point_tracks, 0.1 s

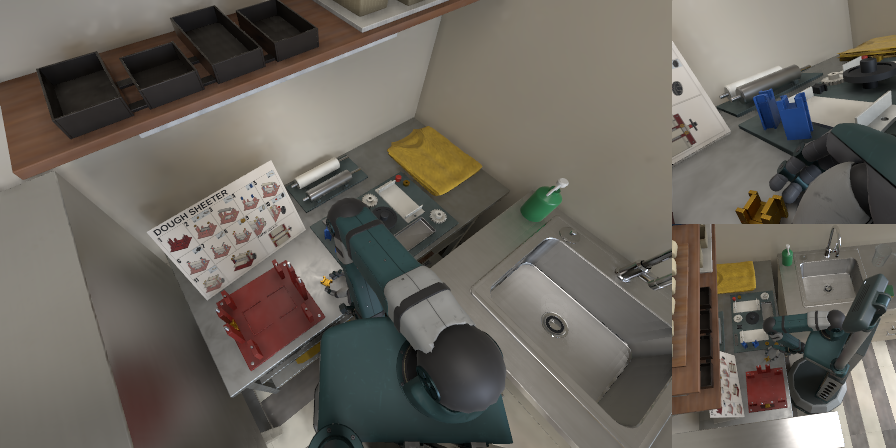R -16 201 996, -77 4 64, 37 -78 50, 34, tips 15 22 125, 24 71 125, 6 71 125. Base. Camera 971, 0 -53 -85
0: (359.2, 285.5, 0.919)
1: (327.1, 289.1, 0.982)
2: (333.2, 275.1, 1.009)
3: (0.015, 0.022, 0.125)
4: (0.024, 0.071, 0.125)
5: (0.006, 0.071, 0.125)
base: (0.000, 0.000, 0.000)

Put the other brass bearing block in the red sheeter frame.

0: (359.3, 285.4, 0.919)
1: (327.7, 288.0, 0.984)
2: (332.8, 276.1, 1.007)
3: (0.015, 0.028, 0.125)
4: (0.024, 0.066, 0.125)
5: (0.006, 0.066, 0.125)
